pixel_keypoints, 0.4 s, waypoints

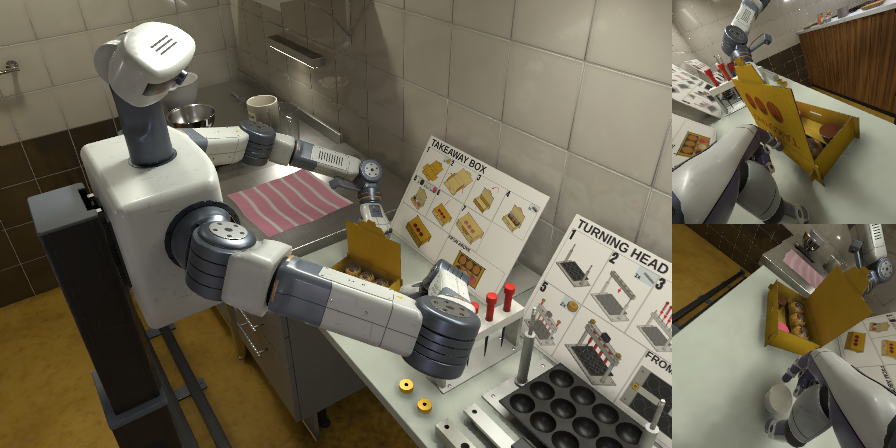R 176 229 1310, 6 83 56, -40 -49 77, 34, tips 14 13 124, 15 81 125, 6 43 75, -10 40 66, -21 39 59. L 77 83 1513, -17 94 31, -37 -35 86, 54, tips 15 0 124, 15 -95 126, 6 -43 74, -10 -40 66, -22 -39 59. Base. Camera 953, -6 -83 -55

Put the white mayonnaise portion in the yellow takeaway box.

R574585501577650508572640492t501514500i500487500m500500499r500500500l501500500 L536482501521536503534554498t500500501i500499500m500499499r500500500l500500500 B500500500
